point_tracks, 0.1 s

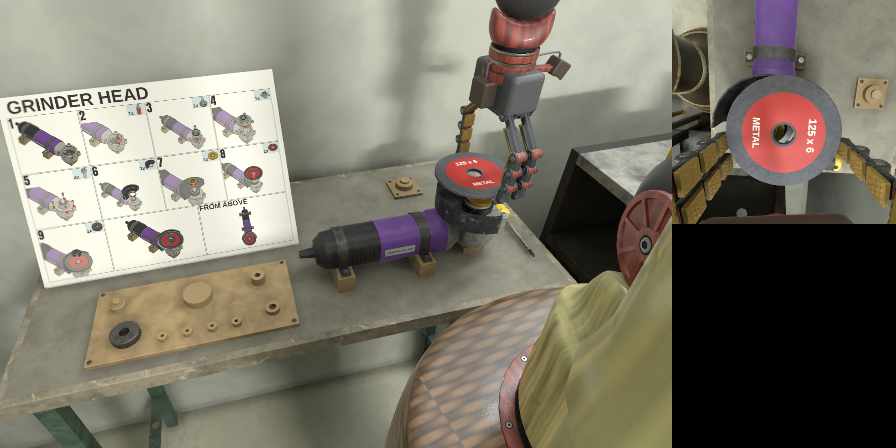R 240 -82 729, 1 76 65, -34 -61 72, 122. Camera 1345, -2 -77 -64
0: (500.0, 103.4, 0.651)
1: (510.5, 197.4, 0.678)
2: (460.0, 151.0, 0.780)

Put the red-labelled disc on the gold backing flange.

0: (508.8, 110.1, 0.641)
1: (517.9, 203.7, 0.670)
2: (468.6, 159.1, 0.766)
